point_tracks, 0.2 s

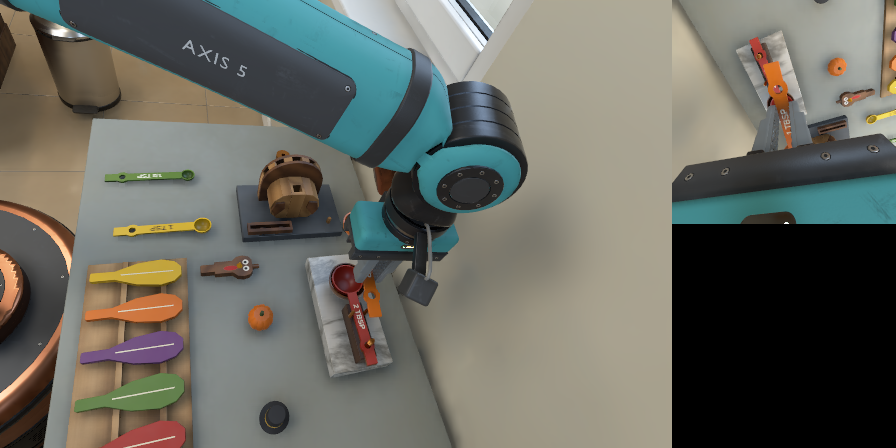R 44 62 479, -27 55 79, -95 -4 -30, 15. Camera 1322, 27 -56 -78
0: (408.5, 219.2, 0.384)
1: (381.2, 271.1, 0.484)
2: (356.4, 270.9, 0.474)

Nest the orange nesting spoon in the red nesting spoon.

0: (416.6, 263.7, 0.410)
1: (384.8, 304.3, 0.508)
2: (371.6, 306.0, 0.501)
